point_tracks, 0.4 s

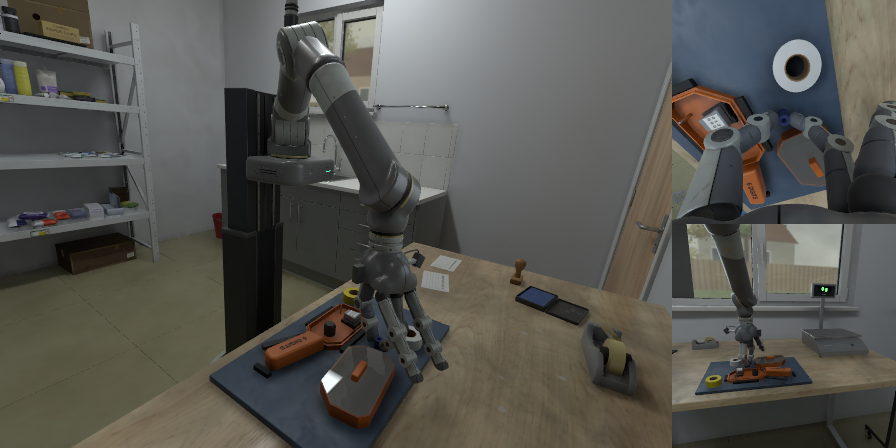R 82 213 608, -3 97 22, 52 21 -83, 13, tips 0 -19 176, 30 121 160, 0 17 179, -30 124 158. Base. Camera 406, 7 -96 -27
0: (382.2, 275.7, 0.581)
1: (372.8, 330.6, 0.621)
2: (383.6, 339.1, 0.594)
3: (0.000, -0.019, 0.176)
4: (0.030, 0.121, 0.160)
5: (0.000, 0.017, 0.179)
6: (-0.030, 0.124, 0.158)
base: (0.000, 0.000, 0.000)

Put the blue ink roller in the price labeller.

0: (383.1, 264.4, 0.575)
1: (375.7, 322.0, 0.610)
2: (382.4, 327.0, 0.594)
3: (0.000, -0.015, 0.175)
4: (0.030, 0.117, 0.163)
5: (0.000, 0.010, 0.177)
6: (-0.030, 0.117, 0.163)
